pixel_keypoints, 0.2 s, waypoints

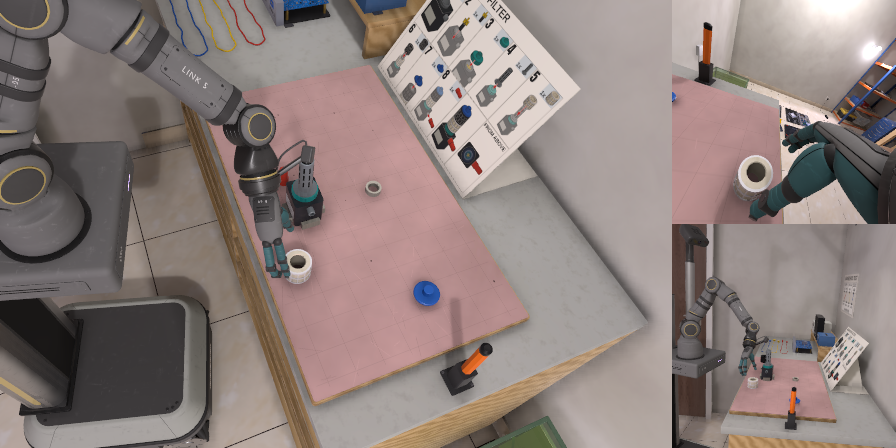R -83 42 875, 22 54 81, -7 84 -54, 76, tips 13 -5 105, 18 84 106, 3 84 105. Camera 856, 9 -54 -84

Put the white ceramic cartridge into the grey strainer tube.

R425482510453507506445577509t500500500i500499500m500500500
